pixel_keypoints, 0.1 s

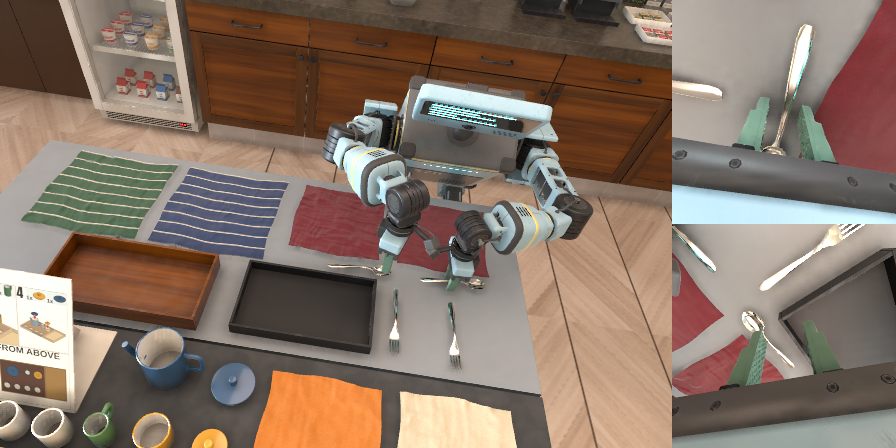R 132 89 1119, -8 68 73, -46 62 -64, 41. L 311 155 1263, -8 68 73, 7 -73 68, 32. Base. Camera 1010, 9 -68 -73

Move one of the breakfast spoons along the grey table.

R562504500 L625541500611574498613593502 B500500500
